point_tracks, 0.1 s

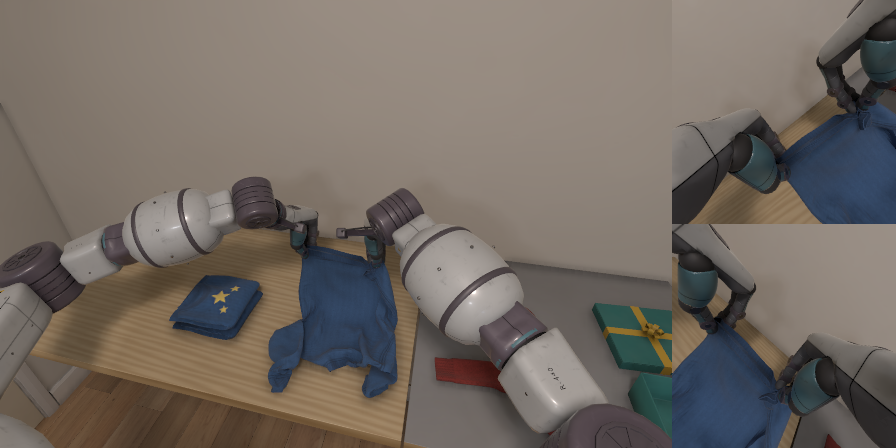R 94 89 931, 3 78 62, 1 -62 78, 0, tips 19 54 151, 30 68 155, 5 68 155. L -75 69 975, 8 78 62, -42 59 -69, 0, tips 20 -52 151, 28 -69 154, 5 -66 152. Camera 752, -4 -83 -56
0: (376.0, 220.7, 0.856)
1: (374.5, 262.8, 0.923)
2: (373.9, 257.0, 0.939)
3: (0.019, 0.054, 0.151)
4: (0.030, 0.068, 0.155)
5: (0.005, 0.068, 0.155)
10: (298.7, 212.4, 0.900)
11: (303.3, 253.0, 0.968)
12: (307.1, 248.0, 0.981)
13: (0.020, -0.052, 0.151)
14: (0.028, -0.069, 0.154)
15: (0.005, -0.066, 0.152)

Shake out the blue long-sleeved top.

0: (377.7, 222.4, 0.888)
1: (376.5, 263.2, 0.954)
2: (375.9, 257.5, 0.970)
3: (0.026, 0.084, 0.136)
4: (0.029, 0.044, 0.143)
5: (0.007, 0.055, 0.148)
10: (303.0, 214.1, 0.932)
11: (307.0, 253.5, 0.999)
12: (310.5, 248.7, 1.013)
13: (0.026, -0.083, 0.136)
14: (0.029, -0.044, 0.143)
15: (0.006, -0.058, 0.148)
